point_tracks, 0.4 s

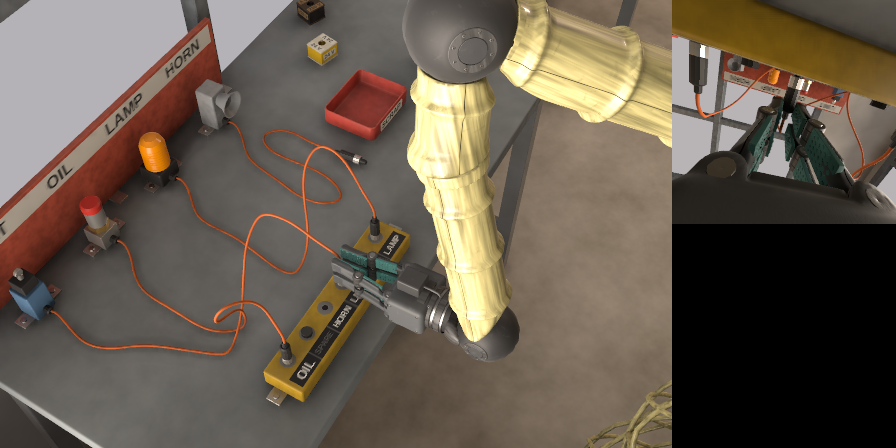R 18 65 1231, -85 -37 39, -53 69 -50, 15. Camera 1953, -4 -61 -79
0: (417.3, 297.8, 1.185)
1: (353.0, 257.7, 1.240)
2: (341.1, 274.0, 1.223)

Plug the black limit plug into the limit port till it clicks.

0: (417.1, 299.3, 1.188)
1: (350.6, 263.2, 1.241)
2: (343.7, 272.6, 1.231)
